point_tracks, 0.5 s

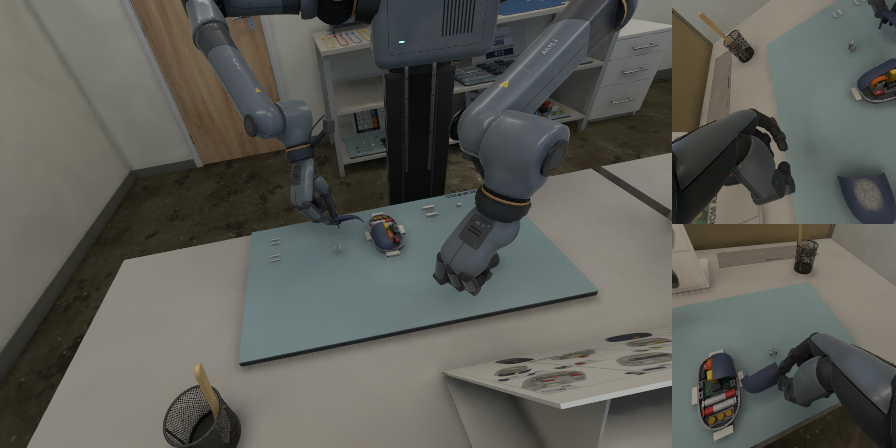R -5 -22 729, 64 56 52, -46 83 -32, 0, tips 19 51 118, 25 62 125, 6 43 75, -13 40 66. L 218 80 526, 43 58 69, 78 -63 5, 6, tips 17 -30 107, 25 -62 109, 6 -44 75, -13 -40 66. Base. Camera 1259, -14 -76 -63
0: (294.7, 179.4, 0.666)
1: (334.8, 209.5, 0.732)
2: (330.7, 216.8, 0.725)
3: (0.019, 0.051, 0.118)
4: (0.025, 0.062, 0.125)
5: (0.006, 0.043, 0.075)
6: (-0.013, 0.040, 0.066)
10: (457.6, 230.6, 0.443)
11: (476.3, 267.7, 0.527)
12: (464.1, 278.1, 0.525)
13: (0.017, -0.030, 0.107)
14: (0.025, -0.062, 0.109)
15: (0.006, -0.044, 0.075)
16: (-0.013, -0.040, 0.066)
base: (0.000, 0.000, 0.000)

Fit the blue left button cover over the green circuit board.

0: (303.8, 169.1, 0.663)
1: (343.7, 204.3, 0.718)
2: (338.1, 211.2, 0.714)
3: (0.020, 0.057, 0.115)
4: (0.024, 0.055, 0.123)
5: (0.006, 0.044, 0.074)
10: (457.7, 230.5, 0.443)
11: (476.3, 267.7, 0.527)
12: (464.1, 278.0, 0.525)
15: (0.006, -0.044, 0.074)
